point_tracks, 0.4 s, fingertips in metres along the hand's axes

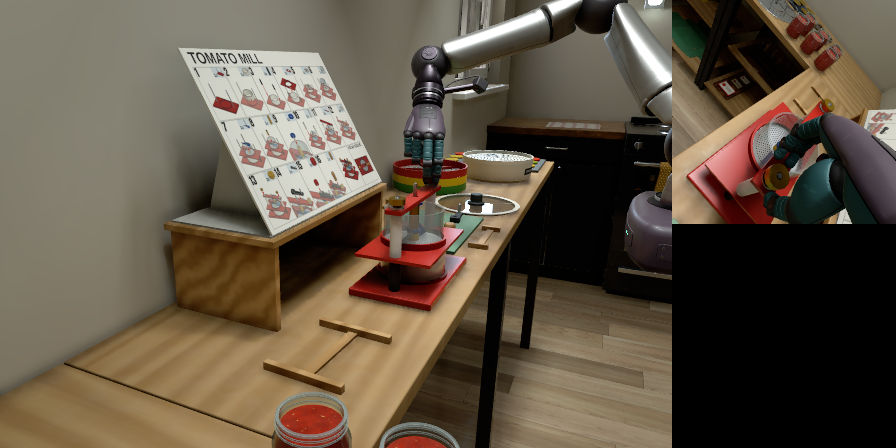R 186 -96 1052, -1 96 29, -17 28 -94, 35, tips 15 22 124, 24 72 125, 6 71 125, -10 40 66, -21 39 60. Base. Camera 395, 0 -96 -29
0: (434.0, 111.6, 1.018)
1: (430.2, 171.3, 1.078)
2: (430.1, 176.7, 1.027)
3 thumb: (0.015, 0.022, 0.124)
4 index: (0.024, 0.072, 0.125)
5 middle: (0.006, 0.071, 0.125)
6 ring: (-0.010, 0.040, 0.066)
7 little: (-0.021, 0.039, 0.060)
base: (0.000, 0.000, 0.000)

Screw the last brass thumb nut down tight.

0: (434.0, 112.7, 1.018)
1: (419.0, 173.1, 1.071)
2: (443.1, 176.8, 1.036)
3 thumb: (0.015, 0.021, 0.124)
7 little: (-0.021, 0.039, 0.059)
